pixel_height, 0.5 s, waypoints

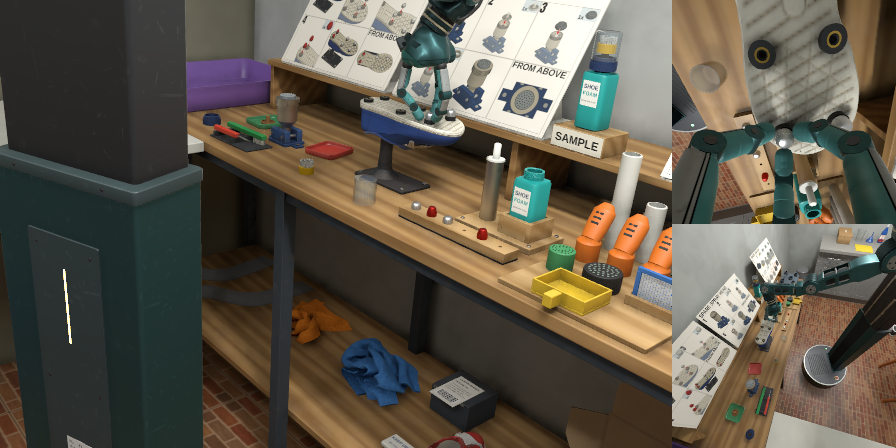R 198 325 1376, 12 99 -1, 99 -13 -4, 21, tips 0 -19 152, 16 9 152, -16 9 152. Base. Camera 504, 2 38 93, 100 -6 0

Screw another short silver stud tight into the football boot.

R429112179500500500479t500513495i483490492m518490492 B500500500
